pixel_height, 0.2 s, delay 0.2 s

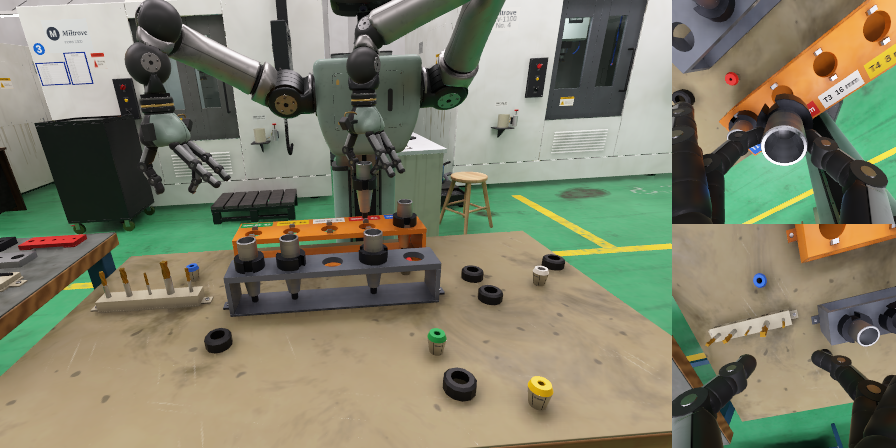R -344 182 727, 1 100 -1, 99 -1 -11, 54, tips 0 -37 144, 23 102 129, 0 35 146, -23 101 131. L 63 197 884, 0 100 0, -78 0 63, 32, tips 0 26 144, 23 -89 140, 0 -24 146, -23 -89 140. Base. Camera 450, -2 36 93, 100 5 0

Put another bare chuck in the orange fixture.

R175185268500500500501t500500500i500500500m500501500r500502498 L366177226500499501485t500476490i500500500m500535483r500500500 B500500500
